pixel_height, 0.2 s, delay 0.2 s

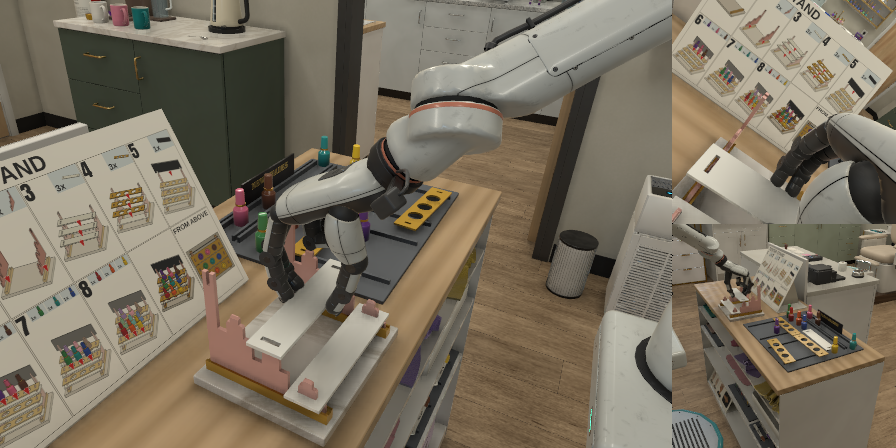R -13 398 535, -2 100 1, -88 -3 47, 41, tips 21 35 176, 34 98 178, 9 98 177, -14 60 80, -31 59 72. Base. Camera 509, 2 49 87, 100 -4 0

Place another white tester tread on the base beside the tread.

R312290111500500500485t502525494i499487497m499489496r500500500l501500500 B500500500
